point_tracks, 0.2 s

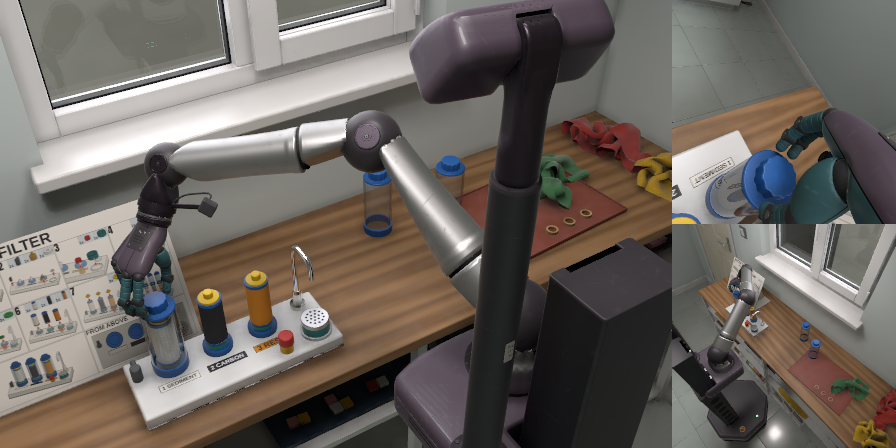R -319 130 1267, 4 80 61, -49 55 -68, 53, tips 15 13 125, 24 81 126, 6 81 125, -10 40 66, -21 39 59. Base. Camera 1868, -4 -79 -61
0: (138.7, 244.3, 1.194)
1: (166.2, 285.0, 1.292)
2: (138.6, 310.8, 1.241)
3: (0.015, 0.013, 0.125)
4: (0.024, 0.081, 0.126)
5: (0.006, 0.081, 0.125)
6: (-0.010, 0.040, 0.066)
7: (-0.021, 0.039, 0.059)
base: (0.000, 0.000, 0.000)

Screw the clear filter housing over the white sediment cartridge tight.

0: (138.5, 245.3, 1.195)
1: (164.5, 287.4, 1.290)
2: (140.2, 310.1, 1.246)
3: (0.015, 0.017, 0.125)
4: (0.024, 0.077, 0.126)
5: (0.006, 0.076, 0.125)
